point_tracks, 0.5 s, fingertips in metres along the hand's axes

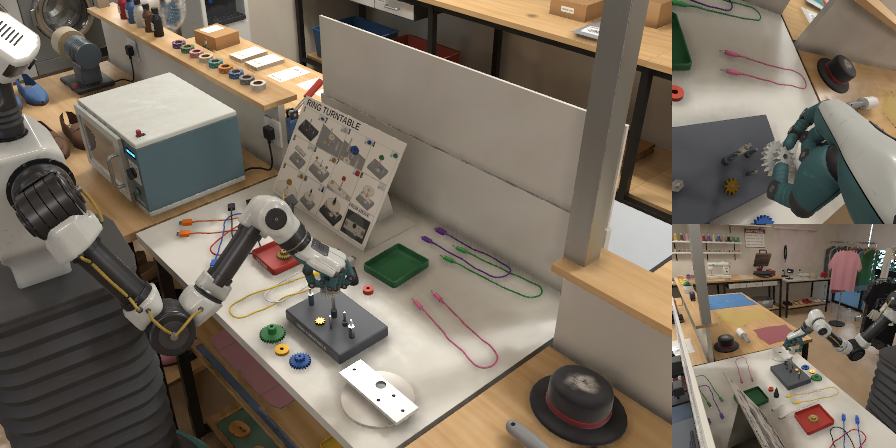R -12 140 1526, 5 83 55, 99 2 -12, 8, tips 18 30 106, 18 63 108, 7 45 63, -10 43 56, -22 42 51. Camera 1955, -5 -83 -55
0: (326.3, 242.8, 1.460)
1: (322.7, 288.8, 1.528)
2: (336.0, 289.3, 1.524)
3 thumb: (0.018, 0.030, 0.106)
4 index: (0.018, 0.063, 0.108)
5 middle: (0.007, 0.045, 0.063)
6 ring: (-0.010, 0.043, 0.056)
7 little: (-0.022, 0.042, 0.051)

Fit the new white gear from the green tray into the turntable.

0: (326.5, 267.0, 1.489)
1: (324.9, 311.1, 1.557)
2: (334.0, 311.5, 1.554)
3 thumb: (0.017, 0.036, 0.103)
4 index: (0.020, 0.054, 0.103)
